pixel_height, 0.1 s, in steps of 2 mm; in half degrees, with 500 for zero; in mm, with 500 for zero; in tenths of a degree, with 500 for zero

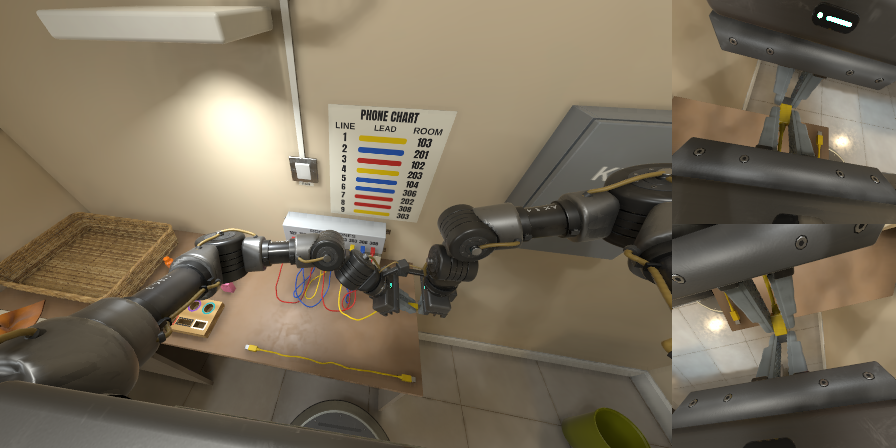R 233 585 260, 0 100 0, 17 0 99, 10. L 200 587 266, 76 64 -13, -17 0 -99, 14. Base. Camera 1571, 0 72 70, 100 0 0

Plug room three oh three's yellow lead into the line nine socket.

R422306493500500500516 L409304492500500500486 B500500500
